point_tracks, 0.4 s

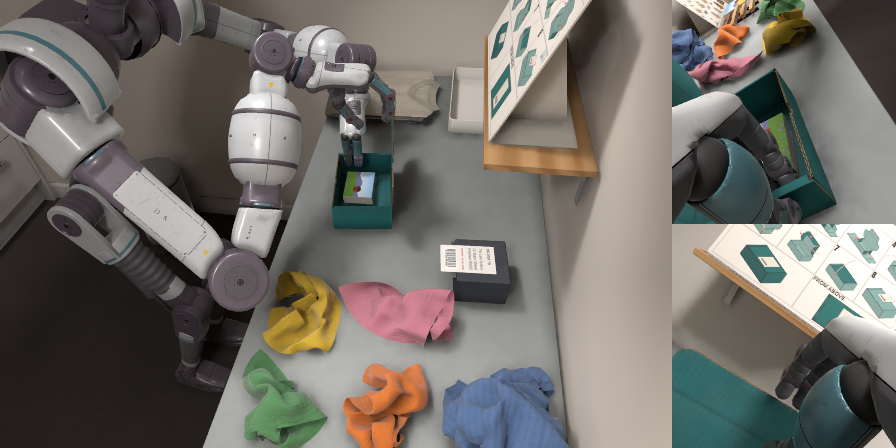R 77 -237 1119, 47 64 61, 88 -28 -38, 44, tips 22 26 153, 30 90 155, 6 90 154. L 44 -184 1390, 6 70 71, -1 -71 70, 8, tips 21 -42 153, 30 -69 155, 6 -71 155. Base. Camera 1728, -7 -70 -71
0: (345.1, 70.1, 1.047)
1: (357.0, 120.4, 1.132)
2: (383.5, 109.7, 1.107)
3: (0.022, 0.026, 0.153)
4: (0.030, 0.090, 0.155)
5: (0.006, 0.090, 0.154)
10: (349.1, 118.3, 1.305)
11: (350.8, 152.3, 1.400)
12: (351.1, 158.7, 1.381)
13: (0.021, -0.042, 0.153)
14: (0.030, -0.069, 0.155)
15: (0.006, -0.071, 0.155)
base: (0.000, 0.000, 0.000)

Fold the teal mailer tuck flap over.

0: (345.2, 70.3, 1.047)
1: (357.1, 120.5, 1.132)
2: (383.5, 109.9, 1.108)
3: (0.021, 0.025, 0.153)
4: (0.030, 0.090, 0.154)
5: (0.006, 0.091, 0.154)
10: (349.0, 118.8, 1.306)
11: (350.8, 153.6, 1.399)
12: (351.0, 158.2, 1.385)
13: (0.024, -0.065, 0.145)
14: (0.029, -0.054, 0.149)
15: (0.006, -0.063, 0.151)
